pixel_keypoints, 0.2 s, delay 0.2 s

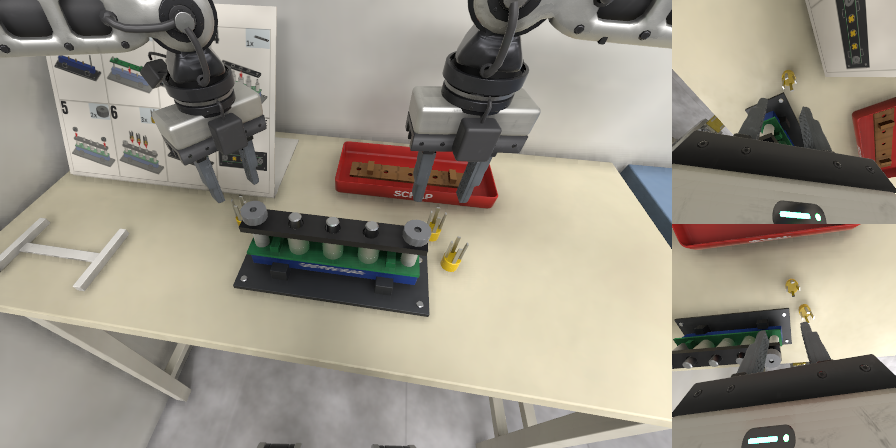R 132 -42 381, 0 66 75, 100 2 -2, 46. L -144 -58 433, 0 66 75, 73 -52 44, 46. Base. Head 1 49. Camera 1250, 0 -65 -76

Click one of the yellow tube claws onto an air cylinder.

R634342647595479573615440656 L373340589406426583389469560 B500500500
